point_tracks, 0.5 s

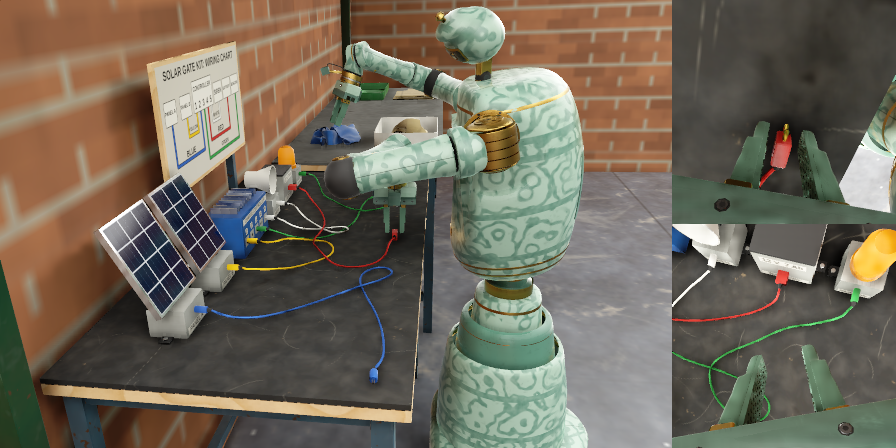R 0 -324 1893, -34 91 23, -31 -34 89, 34. L 157 10 1611, 3 93 36, 99 1 -12, 28. Base. Camera 1465, -4 -93 -36
0: (348.2, 82.8, 1.866)
1: (337.7, 121.3, 1.869)
2: (332.3, 118.1, 1.917)
10: (393.7, 183.7, 1.568)
11: (402.6, 226.8, 1.608)
12: (384.6, 226.5, 1.614)
base: (0.000, 0.000, 0.000)

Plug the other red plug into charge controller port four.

0: (348.1, 82.8, 1.866)
1: (337.7, 121.3, 1.869)
2: (332.3, 118.2, 1.917)
10: (393.8, 187.3, 1.571)
11: (402.6, 230.1, 1.612)
12: (384.7, 229.9, 1.617)
